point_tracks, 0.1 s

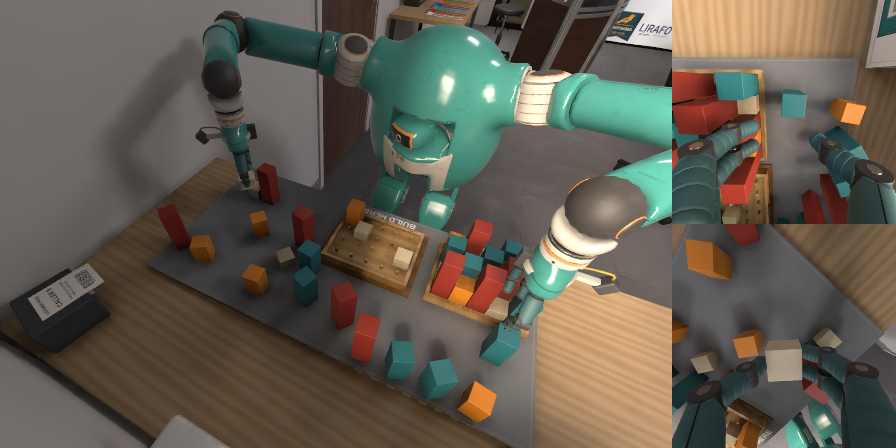R -227 -122 778, -1 68 73, -27 -70 66, 33, tips 0 -25 145, 12 25 146, -12 25 146. L 303 139 528, -1 67 74, -47 65 -60, 54, tips 0 36 145, 12 -35 147, -12 -35 147. Base. Camera 1406, 2 -68 -73
0: (233.9, 131.3, 0.691)
1: (245.5, 180.8, 0.761)
2: (243.7, 168.2, 0.795)
3: (0.000, -0.025, 0.145)
4: (0.012, 0.025, 0.146)
5: (-0.012, 0.025, 0.146)
10: (550.0, 264.0, 0.439)
11: (510.0, 322.9, 0.506)
12: (515.6, 287.7, 0.550)
13: (0.000, 0.036, 0.145)
14: (0.012, -0.035, 0.147)
15: (-0.012, -0.035, 0.147)
base: (0.000, 0.000, 0.000)

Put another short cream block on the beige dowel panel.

0: (250.6, 130.9, 0.661)
1: (261.5, 180.3, 0.737)
2: (258.0, 171.2, 0.761)
3: (0.000, -0.009, 0.140)
4: (0.012, 0.011, 0.142)
5: (-0.012, 0.011, 0.142)
10: (553.8, 284.0, 0.448)
11: (514.3, 340.1, 0.513)
12: (519.7, 303.9, 0.558)
13: (0.000, 0.037, 0.145)
14: (0.012, -0.036, 0.147)
